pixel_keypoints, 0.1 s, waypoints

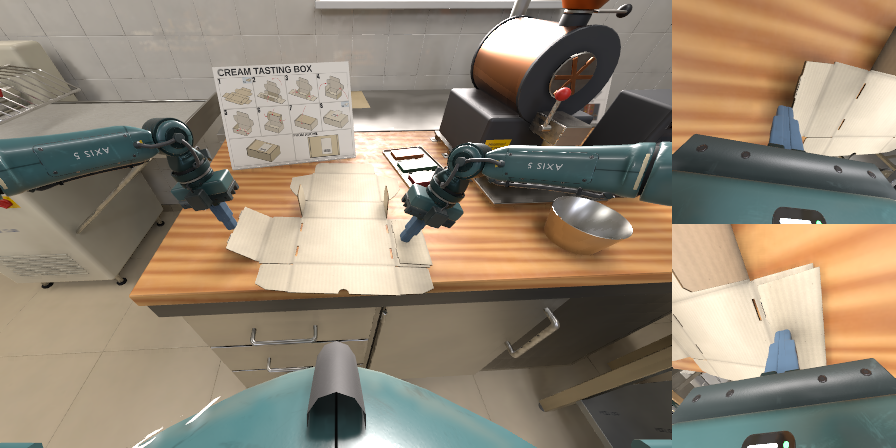R 163 27 578, -37 67 64, 93 29 23, 0. L -241 -2 567, 24 71 66, 97 -15 -19, 0. Base. Head 0 44. Camera 437, 0 -73 -69

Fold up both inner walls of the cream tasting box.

R600462506564516503571520503 L370424486411487477403491481 B500500500 E501500
